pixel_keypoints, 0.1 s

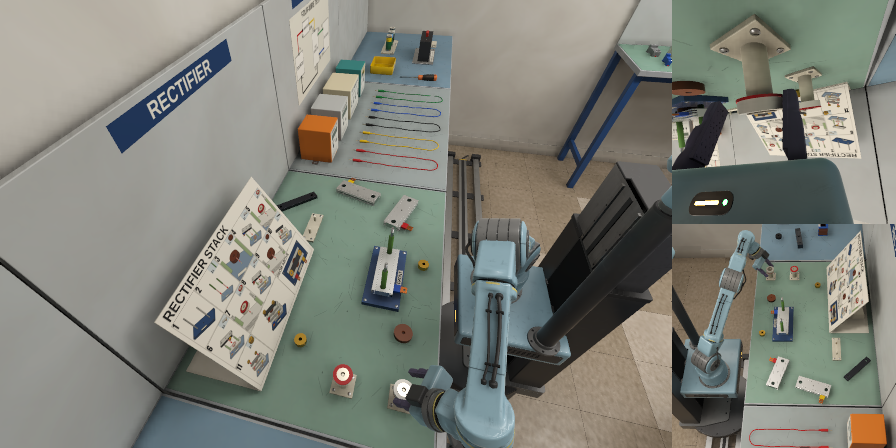R 133 359 678, -51 27 82, -57 61 -56, 59. Base. Camera 1684, -3 -69 -73

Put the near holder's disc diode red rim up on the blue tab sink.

R610777500568748485559775516
